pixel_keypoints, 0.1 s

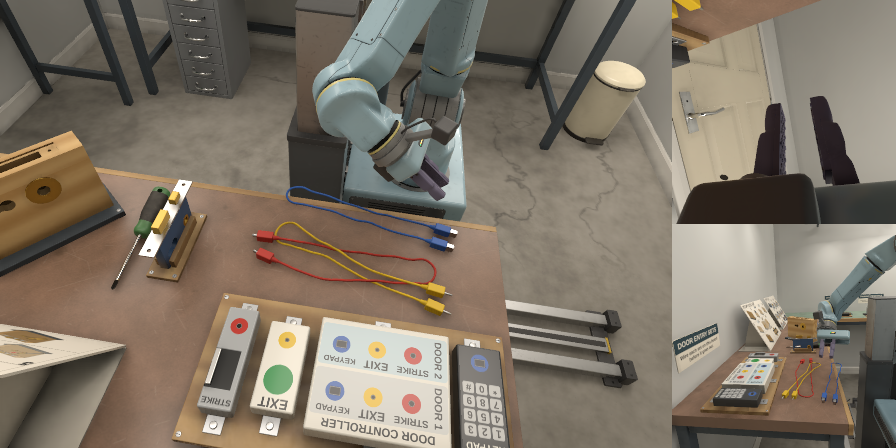R 153 -52 642, 73 61 31, 34 -71 61, 20. Base. Camera 598, 6 -63 -78

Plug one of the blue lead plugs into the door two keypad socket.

R543383524594473523599448522 B500500500
